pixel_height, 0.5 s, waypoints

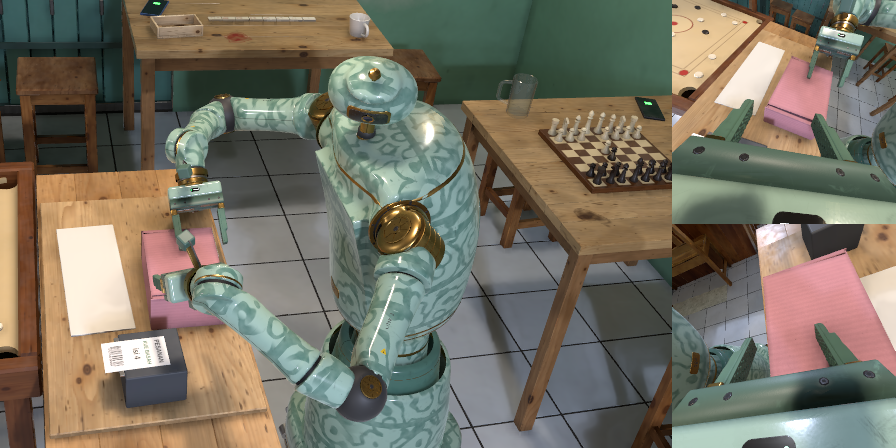R -145 1131 1531, 27 64 -72, -96 11 -27, 79. L -159 1044 1302, -38 51 77, 90 -1 44, 79. Base. Camera 1248, 7 57 82, 99 -12 0

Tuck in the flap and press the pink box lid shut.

R199225146501503492500 L180275202 B500500500
